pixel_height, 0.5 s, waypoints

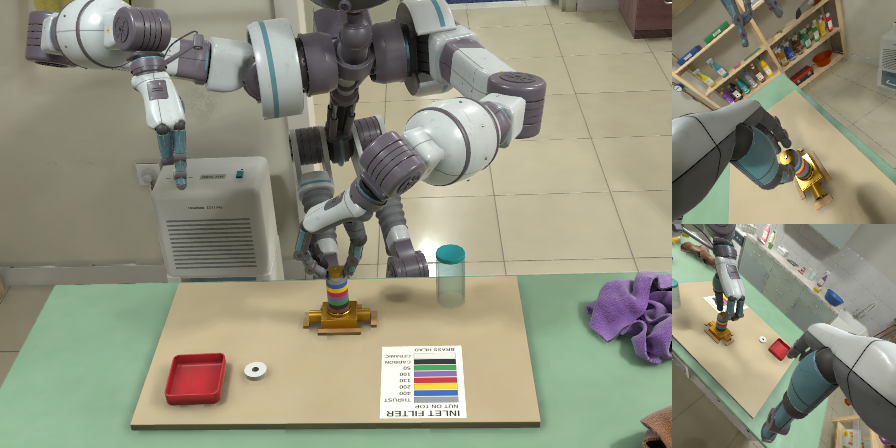R -355 812 1501, 0 100 0, 20 0 -98, 83, tips 21 -14 152, 22 126 154, 8 54 93. L -75 958 1351, 0 100 1, 99 0 -16, 29, tips 21 -33 153, 33 -83 155, 9 -83 154. Camera 1103, -4 54 84, 100 8 0

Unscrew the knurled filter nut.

R177162292500500500499t500500500i500504498m500500500 L335271131500500500499t500500500i500501500m500500500
